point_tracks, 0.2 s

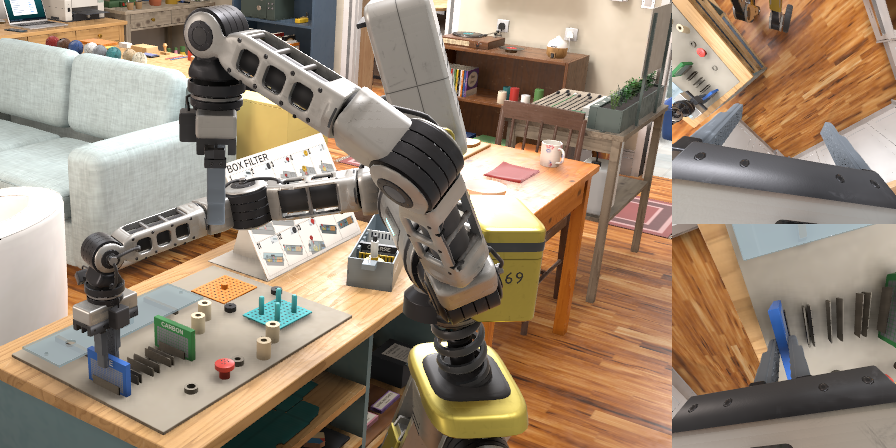R -417 245 1579, -5 93 35, 57 -27 78, 14. L -152 -33 1098, -5 93 35, 12 36 -93, 110. Base. Camera 878, 5 -93 -35
0: (104.3, 297.6, 1.536)
1: (100.0, 360.5, 1.565)
2: (114.5, 353.2, 1.592)
10: (215.7, 104.7, 1.056)
11: (215.1, 215.0, 1.038)
12: (216.2, 181.3, 1.158)
base: (0.000, 0.000, 0.000)

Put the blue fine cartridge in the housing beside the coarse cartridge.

0: (104.4, 297.6, 1.537)
1: (103.1, 359.0, 1.571)
2: (111.5, 354.8, 1.587)
